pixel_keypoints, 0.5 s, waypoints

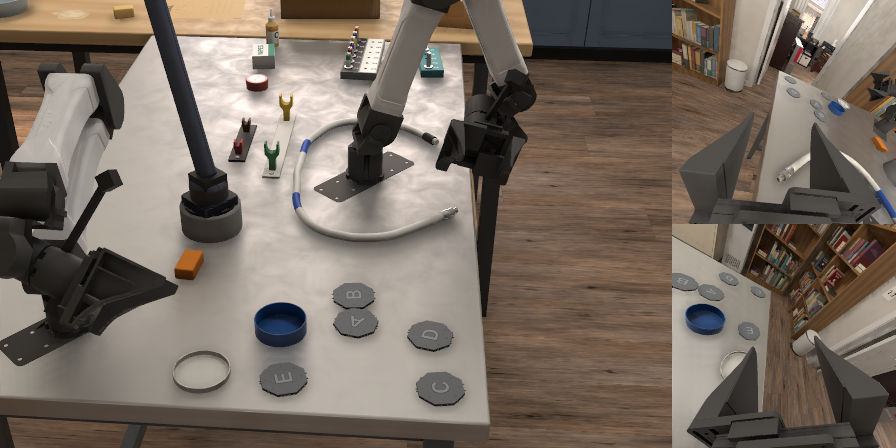R -214 72 1140, 91 41 -10, -2 -19 -98, 75. L 241 -104 1481, -13 69 -71, -97 -23 -5, 75. Camera 838, -1 -84 -54

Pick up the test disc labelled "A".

R250511497339579508337549511 L652348468599422501654434467
